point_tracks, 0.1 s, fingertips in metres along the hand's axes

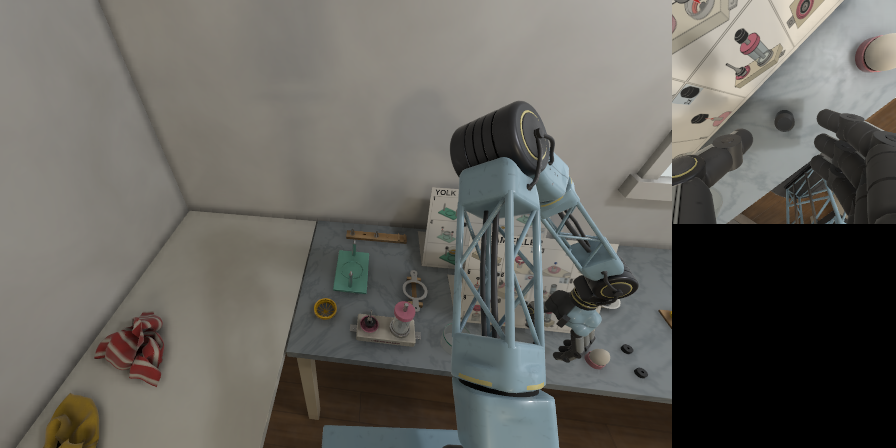R 610 320 875, -1 74 68, 59 55 -59, 71, tips 0 -48 176, 30 45 178, 0 46 178, -30 45 178. Base. Camera 1736, 0 -73 -68
0: (569.3, 311.8, 0.794)
1: (531.9, 322.6, 0.902)
2: (563.6, 346.7, 0.848)
3 thumb: (0.000, -0.048, 0.176)
4 index: (0.030, 0.045, 0.178)
5 middle: (0.000, 0.046, 0.178)
6 ring: (-0.030, 0.045, 0.178)
base: (0.000, 0.000, 0.000)

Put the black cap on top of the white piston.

0: (567.9, 313.3, 0.799)
1: (531.0, 323.9, 0.907)
2: (562.2, 347.8, 0.853)
6 ring: (-0.030, 0.045, 0.179)
